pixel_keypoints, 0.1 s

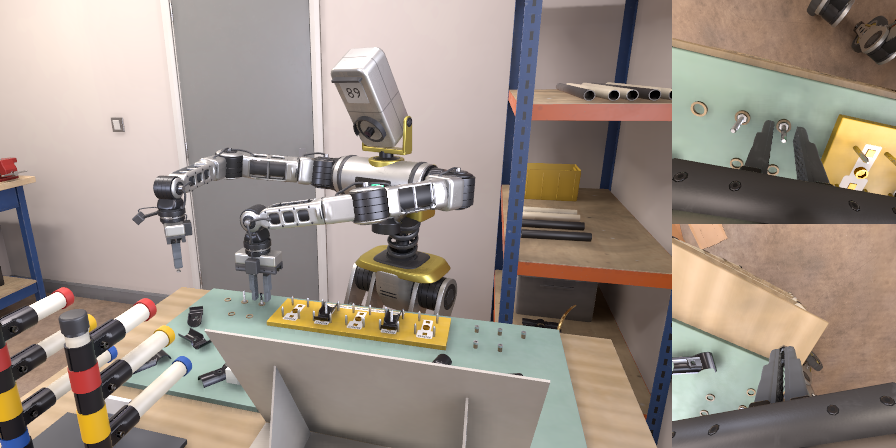R -427 105 1324, 2 96 29, -38 -26 89, 4. L -194 186 1270, 2 96 29, 95 7 -30, 24. Base. Camera 582, -2 -96 -29

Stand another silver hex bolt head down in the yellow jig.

R337493500343558503342555497 L422540500429605503421605497
